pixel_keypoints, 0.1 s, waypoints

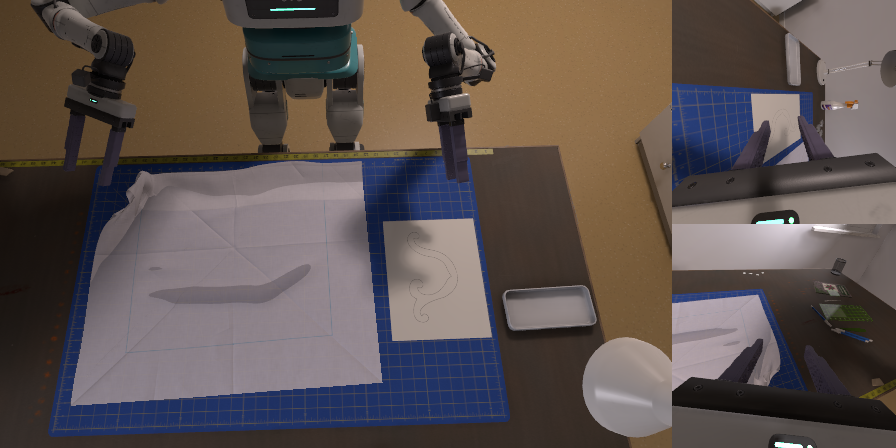R -520 -108 995, -32 91 24, -92 -36 15, 77. L 260 -105 1022, 18 96 22, 12 20 -97, 52. Camera 1947, 0 -38 -92

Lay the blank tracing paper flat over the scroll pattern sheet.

R263339499272434500233410500 L613341498626427497614422498
